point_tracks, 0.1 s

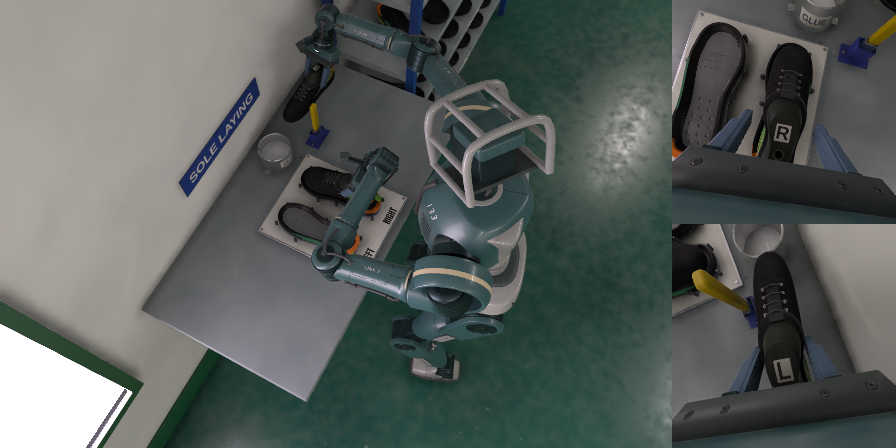R -64 -455 1953, -19 69 70, -79 -53 31, 53. L 48 -125 1820, -38 18 91, 46 -81 36, 82. Base. Camera 1715, -6 -43 -90
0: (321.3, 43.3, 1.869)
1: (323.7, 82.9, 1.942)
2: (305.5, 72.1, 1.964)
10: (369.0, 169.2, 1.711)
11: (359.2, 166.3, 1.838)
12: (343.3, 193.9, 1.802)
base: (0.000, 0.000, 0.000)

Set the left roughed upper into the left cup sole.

0: (317.4, 36.5, 1.816)
1: (317.6, 76.8, 1.890)
2: (302.1, 66.5, 1.911)
10: (365.6, 171.9, 1.669)
11: (355.3, 168.5, 1.796)
12: (339.0, 196.8, 1.760)
